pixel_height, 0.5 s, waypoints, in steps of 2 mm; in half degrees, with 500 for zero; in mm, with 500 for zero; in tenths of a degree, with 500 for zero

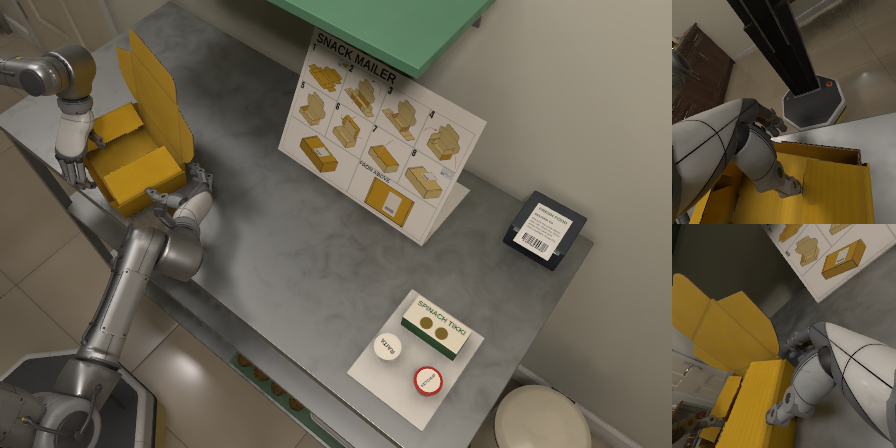R -357 949 704, -68 21 70, 73 21 65, 91, tips 10 -2 133, 25 105 135, 7 105 135, -11 106 131. L -552 959 758, 6 98 19, 26 -20 94, 79, tips 11 -4 134, 25 -99 136, 6 -99 135, -12 -99 131. Base. Camera 1872, 0 85 53, 100 0 0

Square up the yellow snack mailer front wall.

R171179460504502497501t500499501i500500500m500500500r500500500 L090162456501500500501t500500500i500500500m500500500r500500500 B500500500
